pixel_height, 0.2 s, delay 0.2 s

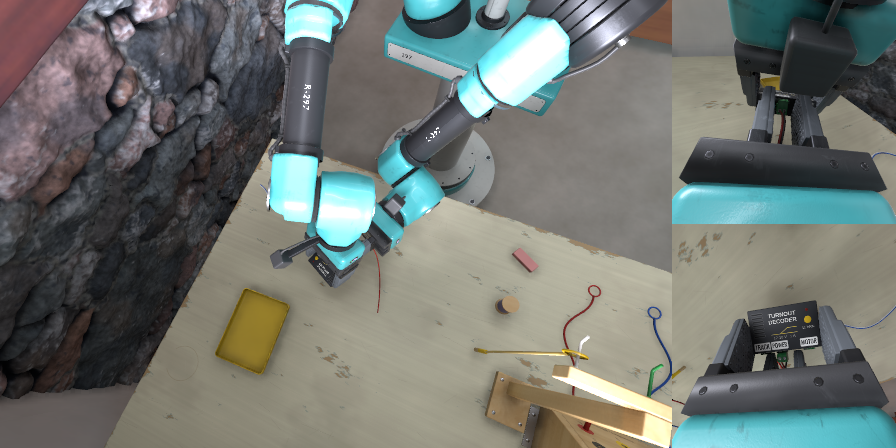R -70 648 153, -23 94 -25, -64 4 76, 69. L -35 645 175, -77 -10 -63, -64 5 77, 21. Camera 772, -8 94 33, 100 8 0

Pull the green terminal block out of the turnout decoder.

R327262123500500500486 L344251128500500500479
